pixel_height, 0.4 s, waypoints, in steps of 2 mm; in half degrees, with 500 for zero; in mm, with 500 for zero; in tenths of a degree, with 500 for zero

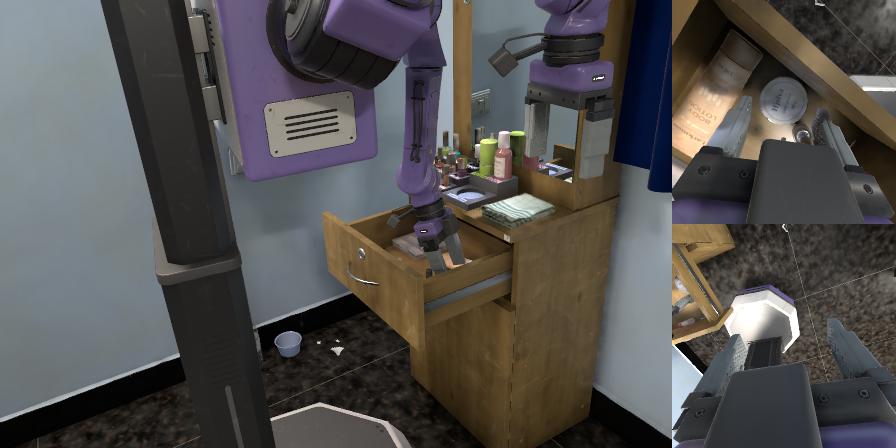R 276 240 677, 0 100 0, 33 0 -95, 94. L 193 589 1016, 28 94 -19, -57 0 -82, 71. Base. Camera 1159, -4 41 91, 100 9 0

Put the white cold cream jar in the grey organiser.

R562156460 L454279270500499499500 B500500501
